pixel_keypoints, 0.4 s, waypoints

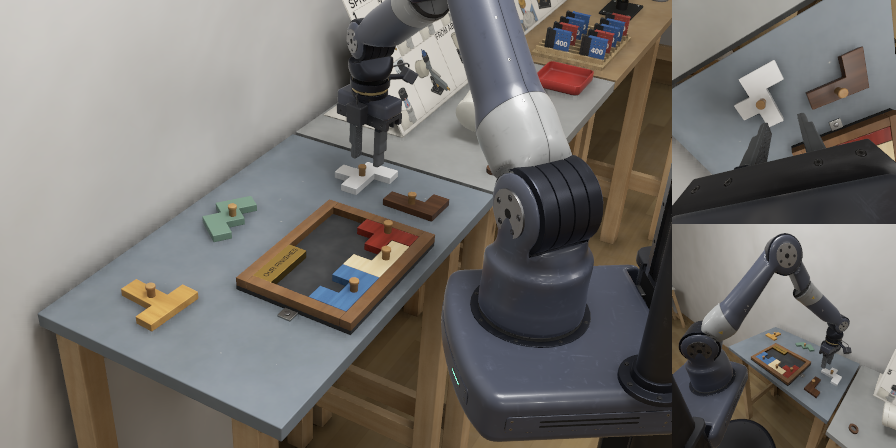R 57 -125 1669, -1 84 54, 76 36 -54, 40. Base. Camera 887, 1 -84 -55

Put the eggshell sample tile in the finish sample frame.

R527306529512387527538402528 B500500500
